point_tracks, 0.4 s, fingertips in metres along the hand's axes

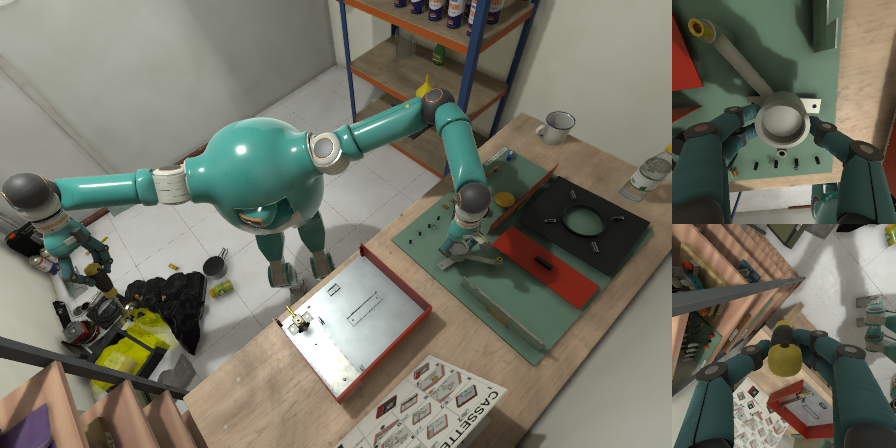R -569 119 822, 17 79 59, 11 -61 78, 22, tips 0 -21 144, 12 17 146, -12 20 146. L 342 68 977, 13 54 83, -87 47 -17, 47, tips 0 32 145, 12 -32 147, -12 -32 146. Base. Camera 972, -13 -54 -83
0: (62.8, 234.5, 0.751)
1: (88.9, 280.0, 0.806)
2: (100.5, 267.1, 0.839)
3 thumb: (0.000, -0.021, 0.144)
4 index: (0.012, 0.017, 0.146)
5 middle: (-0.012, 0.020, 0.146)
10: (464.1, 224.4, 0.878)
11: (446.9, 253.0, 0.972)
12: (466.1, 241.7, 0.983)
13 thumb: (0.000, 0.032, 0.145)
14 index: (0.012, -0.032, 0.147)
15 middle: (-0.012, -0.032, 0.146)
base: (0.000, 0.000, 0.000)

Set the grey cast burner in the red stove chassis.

0: (62.8, 234.4, 0.751)
1: (90.9, 277.7, 0.812)
2: (98.5, 269.2, 0.833)
3 thumb: (0.000, 0.015, 0.124)
4 index: (0.012, -0.015, 0.129)
5 middle: (-0.012, -0.013, 0.130)
10: (463.2, 222.0, 0.862)
11: (448.6, 250.5, 0.956)
12: (462.7, 240.5, 0.967)
13 thumb: (0.000, -0.004, 0.129)
14 index: (0.012, -0.001, 0.137)
15 middle: (-0.012, -0.002, 0.137)
